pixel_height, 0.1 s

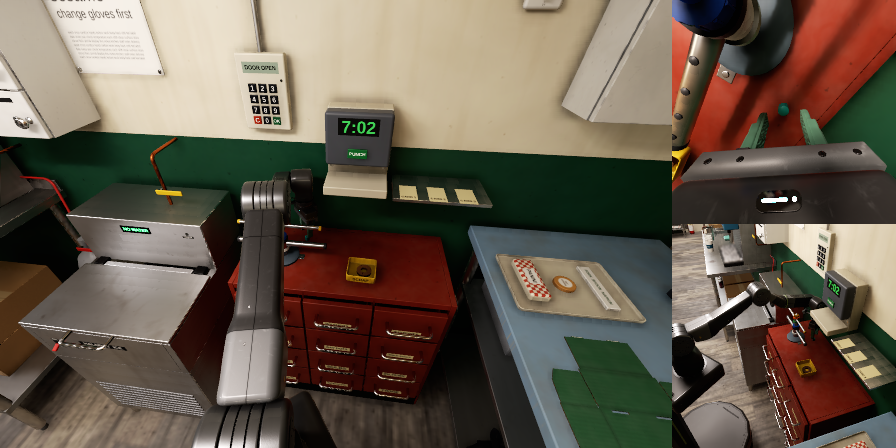R -115 712 865, 0 100 -1, -51 0 86, 46. Base. Camera 756, 0 62 79, 100 0 0

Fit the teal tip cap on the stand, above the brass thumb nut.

R306230042501500500500 B500500500
